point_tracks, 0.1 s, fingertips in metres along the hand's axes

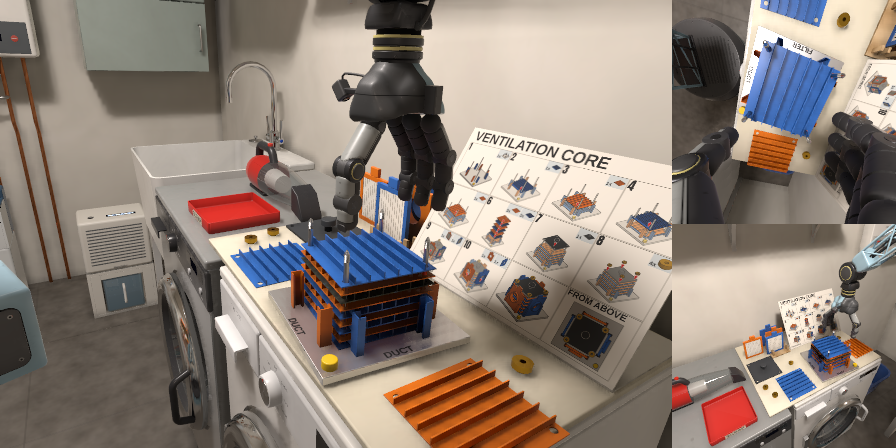R 70 -30 587, -2 93 36, 74 -23 63, 122, tips 0 -74 176, 30 72 178, 0 72 178, -30 72 178. Base. Camera 402, 3 -93 -36
0: (393.1, 108.2, 0.544)
1: (348.8, 212.0, 0.542)
2: (420.4, 190.7, 0.632)
3 thumb: (0.000, -0.074, 0.176)
4 index: (0.030, 0.072, 0.178)
5 middle: (0.000, 0.072, 0.178)
6 ring: (-0.030, 0.072, 0.178)
base: (0.000, 0.000, 0.000)

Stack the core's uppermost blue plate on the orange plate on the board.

0: (378.4, 108.3, 0.569)
1: (329.8, 204.6, 0.577)
2: (412.6, 189.5, 0.648)
3 thumb: (0.000, -0.075, 0.176)
4 index: (0.030, 0.071, 0.178)
5 middle: (0.000, 0.071, 0.178)
6 ring: (-0.030, 0.072, 0.179)
